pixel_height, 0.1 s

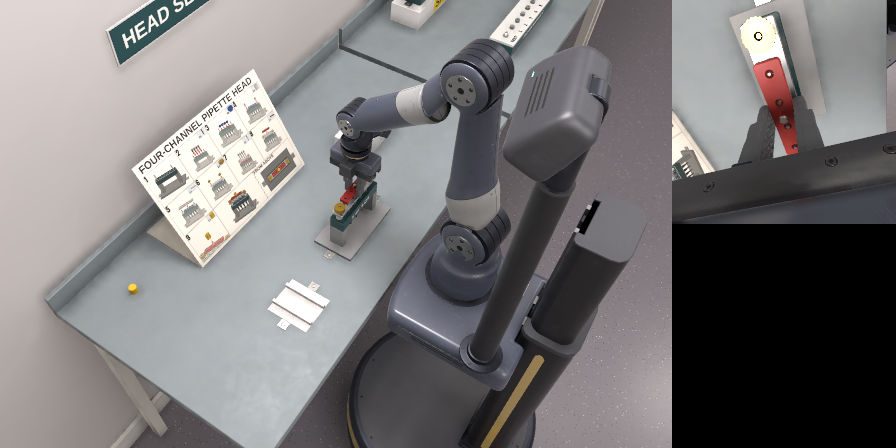R 50 1110 959, 0 100 1, 83 0 -55, 21. Base. Camera 1262, 0 79 61, 100 -1 0

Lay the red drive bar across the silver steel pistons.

R354187152500500500513 B500500500
